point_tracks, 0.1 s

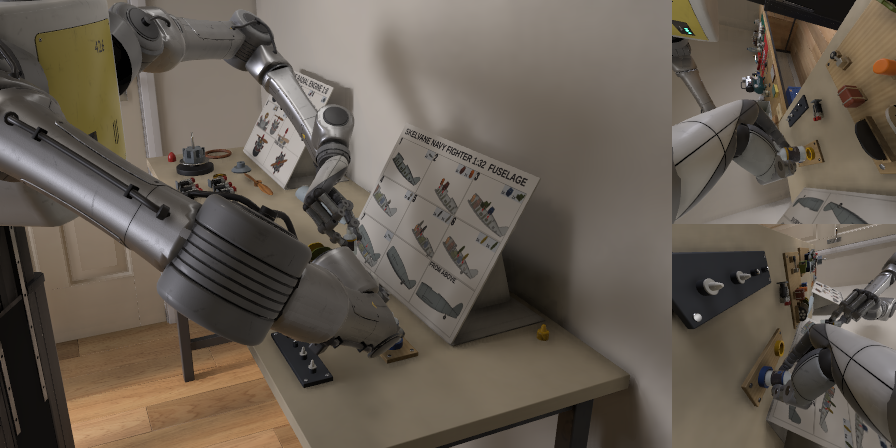R 86 162 1090, 66 54 52, -40 -33 85, 10, tips 15 31 134, 17 65 135, 7 48 67, -11 47 60. L 20 24 1220, 53 83 -19, 68 -28 67, 10, tips 15 -31 134, 17 -66 136, 7 -49 68, -11 -46 60. Base. Camera 597, -2 -93 -37
0: (339.4, 288.0, 1.028)
1: (393.4, 329.0, 1.078)
2: (384.7, 320.4, 1.103)
3: (0.015, 0.031, 0.134)
4: (0.017, 0.065, 0.135)
5: (0.007, 0.048, 0.067)
6: (-0.011, 0.047, 0.060)
10: (311.1, 181.6, 1.243)
11: (351.7, 233.9, 1.230)
12: (340.4, 238.8, 1.210)
13: (0.015, -0.031, 0.134)
14: (0.017, -0.066, 0.136)
15: (0.007, -0.049, 0.068)
16: (-0.011, -0.046, 0.060)
base: (0.000, 0.000, 0.000)

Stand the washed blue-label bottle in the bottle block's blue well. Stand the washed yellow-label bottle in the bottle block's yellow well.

0: (341.2, 284.5, 1.028)
1: (392.5, 325.8, 1.081)
2: (386.6, 320.1, 1.099)
3: (0.017, 0.044, 0.130)
4: (0.018, 0.054, 0.132)
5: (0.007, 0.048, 0.068)
6: (-0.011, 0.046, 0.060)
10: (311.4, 181.6, 1.243)
11: (350.1, 234.7, 1.227)
12: (342.6, 238.0, 1.214)
13: (0.018, -0.043, 0.131)
14: (0.019, -0.053, 0.132)
base: (0.000, 0.000, -0.001)
